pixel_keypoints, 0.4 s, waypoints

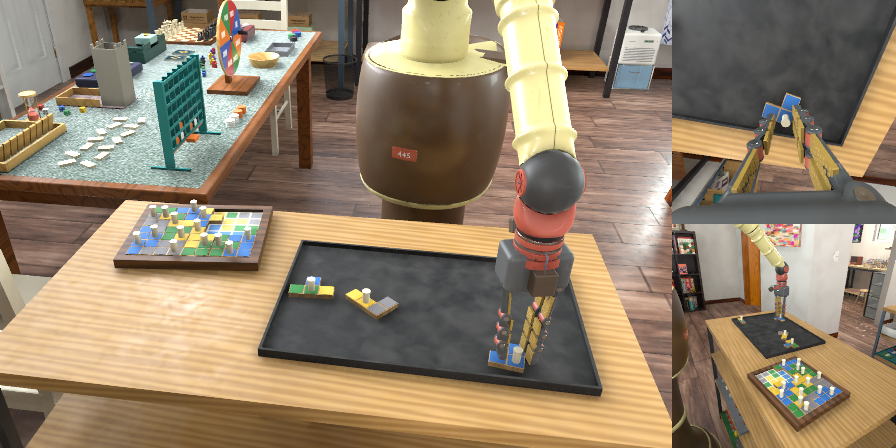R 275 184 914, 0 86 51, 100 -4 7, 28. Camera 668, 0 -86 -51

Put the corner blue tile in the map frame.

R691584501672680502685679500
